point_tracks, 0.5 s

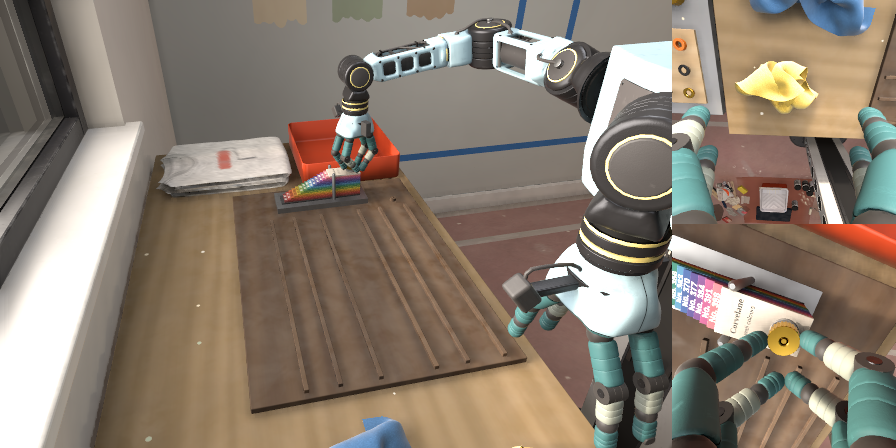R 46 -143 1199, 2 84 54, 84 -30 44, 23, tips 19 -20 131, 19 20 131, -19 8 128, -19 -7 127. L 220 136 457, 1 84 54, -25 -52 82, 112, tips 19 66 131, 19 -66 131, -19 -66 131, -19 66 131. Base. Camera 1434, -1 -84 -54
0: (354.2, 116.4, 1.134)
1: (346.5, 166.2, 1.189)
2: (361.3, 161.8, 1.209)
3: (0.019, -0.020, 0.131)
4: (0.019, 0.020, 0.131)
5: (-0.019, 0.008, 0.128)
6: (-0.019, -0.007, 0.127)
10: (610.2, 266.5, 0.393)
11: (532.3, 321.5, 0.511)
12: (625.0, 431.7, 0.403)
13: (0.019, 0.066, 0.131)
14: (0.019, -0.066, 0.131)
15: (-0.019, -0.066, 0.131)
16: (-0.019, 0.066, 0.131)
base: (0.000, 0.000, 0.000)

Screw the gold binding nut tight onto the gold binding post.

0: (358.0, 113.9, 1.148)
1: (357.4, 165.7, 1.191)
2: (357.2, 156.8, 1.233)
3: (0.019, -0.024, 0.131)
4: (0.019, 0.024, 0.131)
5: (-0.019, 0.021, 0.131)
6: (-0.019, -0.020, 0.130)
10: (610.5, 266.5, 0.393)
11: (532.3, 321.4, 0.511)
12: (625.0, 431.6, 0.403)
